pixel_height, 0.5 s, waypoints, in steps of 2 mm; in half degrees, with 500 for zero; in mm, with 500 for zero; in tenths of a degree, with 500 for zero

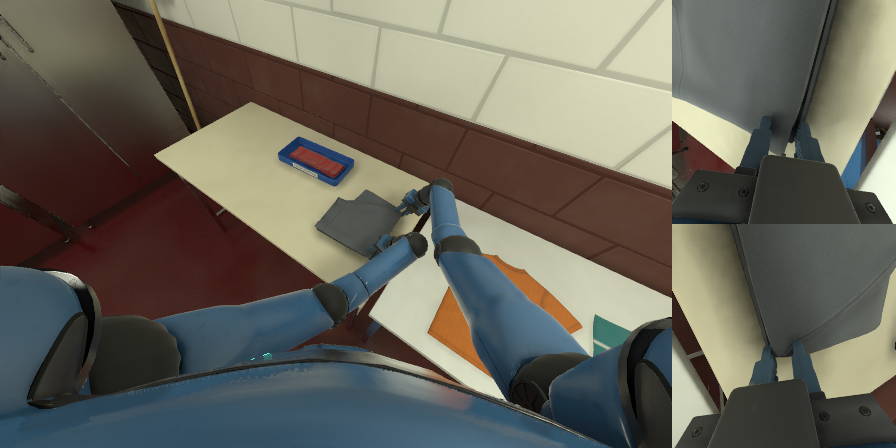R 282 772 593, -35 90 26, -74 -44 51, 22. L 146 774 399, -39 85 35, 70 52 -49, 31. Base. Camera 1647, 0 83 56, 100 0 0

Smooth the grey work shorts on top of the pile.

R404211439495501495512 L377252438491500489503 B500500500
